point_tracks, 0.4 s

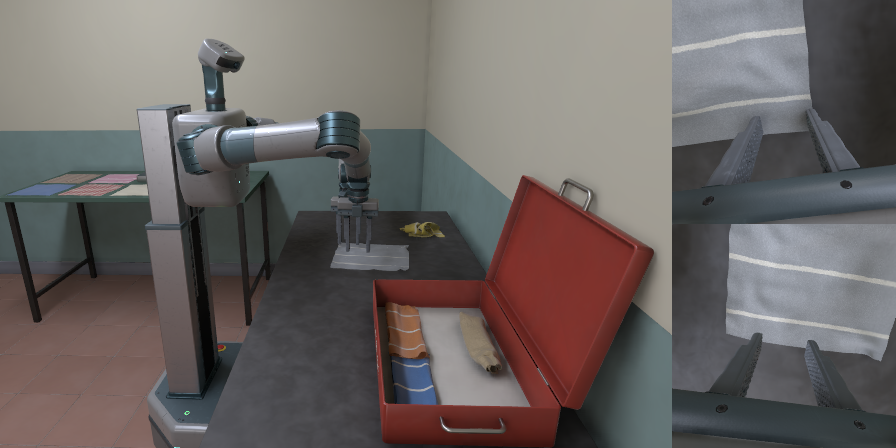R 73 78 1524, 1 94 34, 99 4 -13, 56. L 48 63 1740, 1 96 29, -99 -3 14, 57. Base. Camera 625, -1 -95 -31
0: (357.3, 212.3, 1.483)
1: (345.7, 246.1, 1.529)
2: (368.5, 247.1, 1.519)
10: (347.8, 209.1, 1.705)
11: (337.7, 239.4, 1.745)
12: (357.8, 240.2, 1.734)
base: (0.000, 0.000, 0.000)

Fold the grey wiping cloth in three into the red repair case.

0: (356.4, 218.3, 1.489)
1: (344.9, 251.8, 1.535)
2: (367.6, 252.8, 1.525)
10: (348.5, 208.7, 1.704)
11: (338.4, 238.9, 1.744)
12: (358.5, 239.7, 1.734)
